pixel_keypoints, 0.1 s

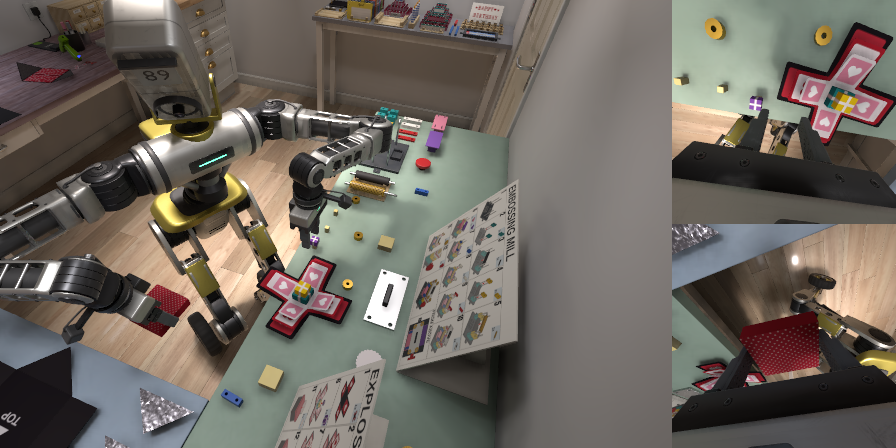R -380 184 736, 10 46 88, -91 -32 27, 86. L -64 32 890, -2 69 72, -37 66 -65, 42. Base. Camera 774, 2 -69 -72

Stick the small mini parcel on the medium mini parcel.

R281606500337643501301616499 L476454547472517544482493542 B500500500
